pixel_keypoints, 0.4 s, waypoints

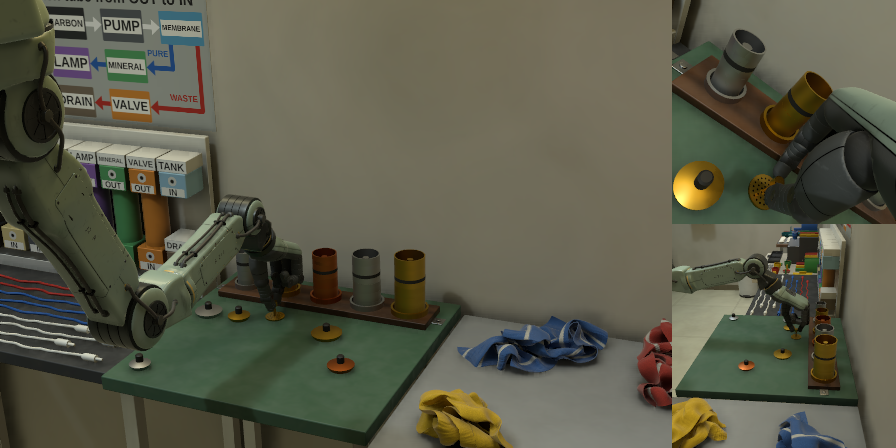R -122 147 2019, 5 92 39, 43 -38 82, 0, tips 20 42 149, 22 70 151, 8 53 89, -13 48 80. Base. Camera 895, -4 -93 -36

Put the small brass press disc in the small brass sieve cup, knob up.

R432514497435599498439595495t502512496i502488495m500499496r500500496 B500500500
